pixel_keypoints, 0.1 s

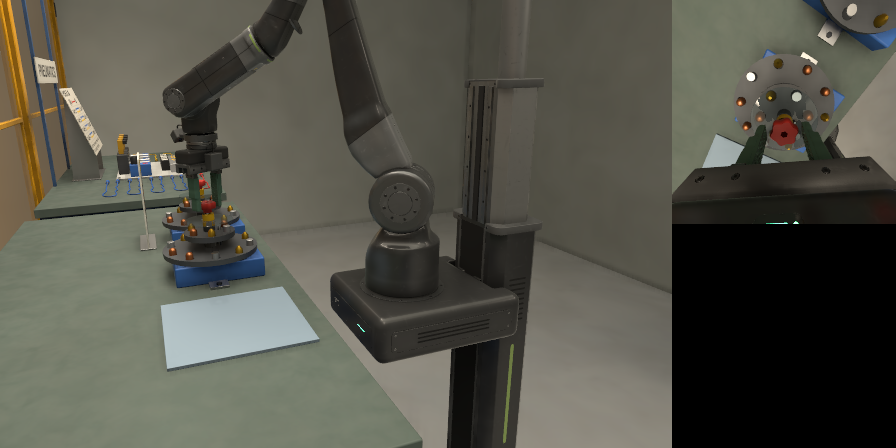R -285 -46 1132, 2 96 27, 58 -23 78, 47. Base. Camera 417, -2 -96 -27

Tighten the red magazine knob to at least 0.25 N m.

R366386501363471509378465492
